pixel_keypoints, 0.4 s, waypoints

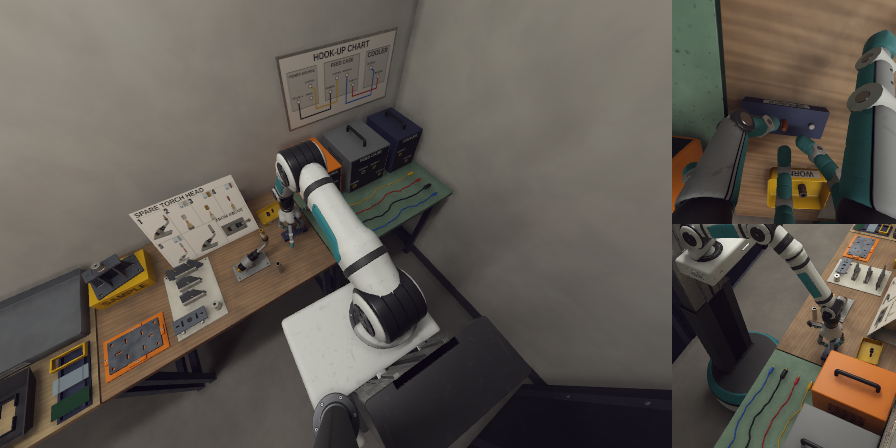R -214 11 1127, 0 56 83, -98 -18 12, 30, tips 0 -23 146, 111 -36 130, 14 19 147, -13 19 147, -111 -36 131. Base. Camera 1006, 0 -56 -83

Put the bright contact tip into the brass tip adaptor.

R452481503460503504453501502t500502500i502499498m499499500r501498500l498499498 B500500500
